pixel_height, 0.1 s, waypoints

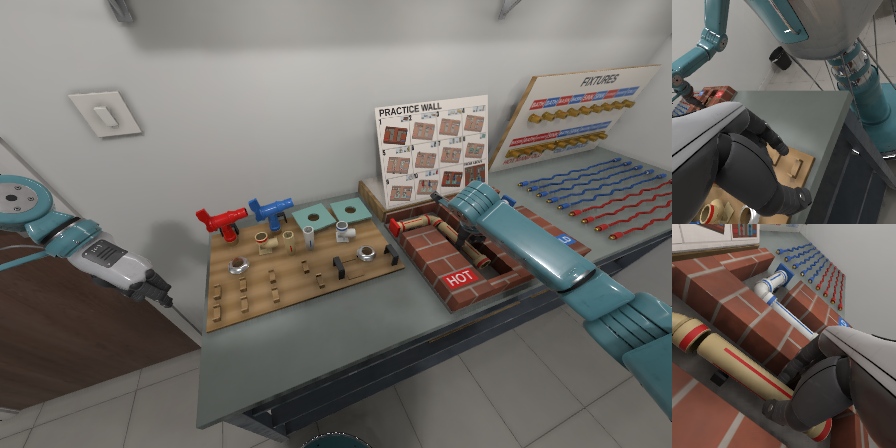R 357 463 412, -2 100 7, 94 0 35, 10, tips 15 30 124, 16 65 125, 7 45 63. L -342 386 209, -1 100 0, -98 -1 19, 29, tips 15 -17 124, 15 -77 125, 6 -44 74. Base. Head 0 43. Camera 510, 0 68 73, 100 0 0

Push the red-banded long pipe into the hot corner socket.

R462246036500500500490t501516495i502483495m500500500 L151298123501500499499t500500500i500501500m500500500 B500500500
